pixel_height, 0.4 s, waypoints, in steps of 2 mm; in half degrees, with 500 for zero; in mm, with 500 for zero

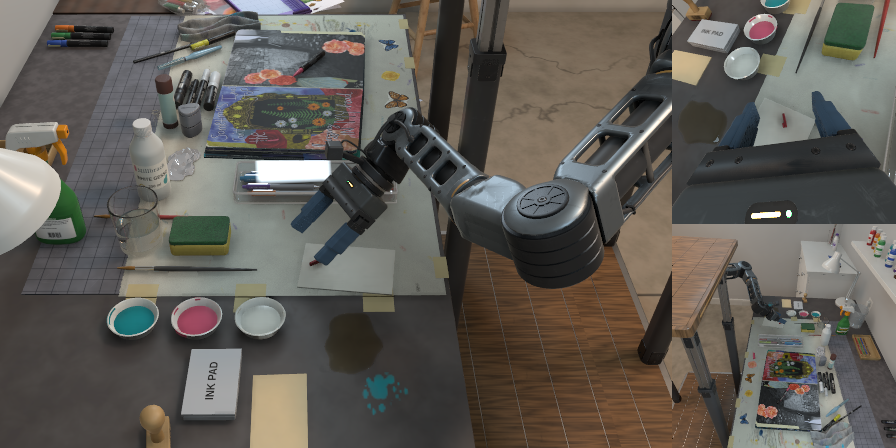R -34 841 886, -68 64 -36, -47 0 88, 74. Camera 1643, 0 67 74, 100 0 0

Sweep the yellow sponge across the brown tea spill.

R265217413500527503513
